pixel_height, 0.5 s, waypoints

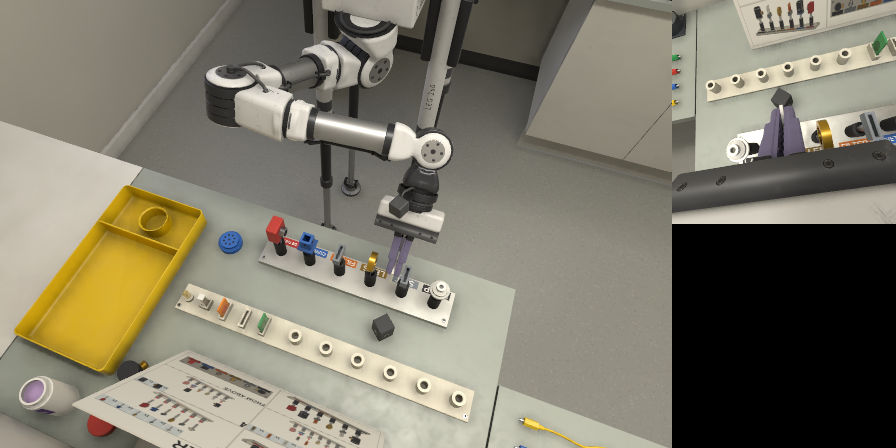R 96 740 340, -24 74 -63, -94 -1 35, 3. Base. Camera 903, -1 86 50, 100 1 0

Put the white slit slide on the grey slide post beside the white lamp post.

R409261162500500500501 B500500500
